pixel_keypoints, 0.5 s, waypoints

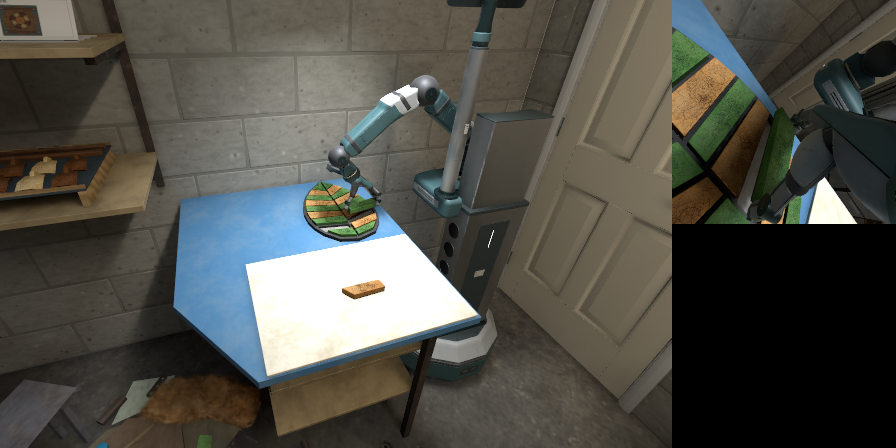R 101 -71 1312, -1 91 41, 88 -19 44, 96, tips 16 -21 117, 21 119 117, 4 112 121. Base. Camera 711, 2 -84 -54

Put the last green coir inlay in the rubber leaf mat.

R526432501512480503537472502t499502500i499489505m500498500 B500500500
